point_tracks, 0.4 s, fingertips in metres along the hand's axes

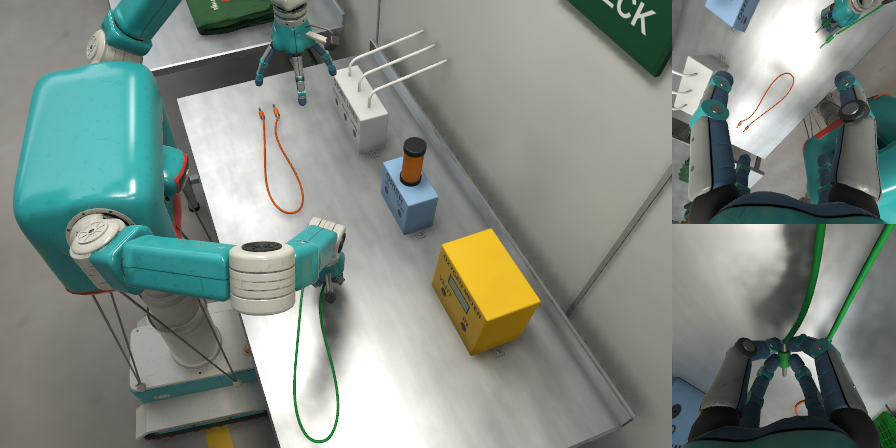R -22 117 1246, 0 42 91, -79 -56 26, 15, tips 0 -12 123, 13 0 123, 0 16 123, -15 0 123. L -78 -291 1065, 1 60 80, 20 79 -58, 126, tips 0 73 123, 73 0 123, 0 -73 123, -73 0 123. Base. Camera 1107, -1 -59 -80
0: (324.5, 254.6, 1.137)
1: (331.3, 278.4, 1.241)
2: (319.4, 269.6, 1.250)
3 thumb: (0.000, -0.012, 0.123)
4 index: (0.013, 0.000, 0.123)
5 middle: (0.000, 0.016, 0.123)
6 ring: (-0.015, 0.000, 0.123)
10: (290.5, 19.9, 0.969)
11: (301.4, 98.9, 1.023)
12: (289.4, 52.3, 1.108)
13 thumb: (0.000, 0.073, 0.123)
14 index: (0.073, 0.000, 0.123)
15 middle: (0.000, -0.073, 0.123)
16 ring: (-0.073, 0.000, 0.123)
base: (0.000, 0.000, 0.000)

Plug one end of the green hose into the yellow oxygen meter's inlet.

0: (343.1, 268.6, 1.078)
1: (348.9, 291.8, 1.182)
2: (344.1, 284.2, 1.190)
3 thumb: (0.000, -0.006, 0.120)
4 index: (0.004, 0.000, 0.119)
5 middle: (0.000, 0.006, 0.119)
6 ring: (-0.005, 0.000, 0.119)
10: (290.2, 20.0, 0.969)
11: (301.1, 99.0, 1.022)
12: (289.2, 52.4, 1.108)
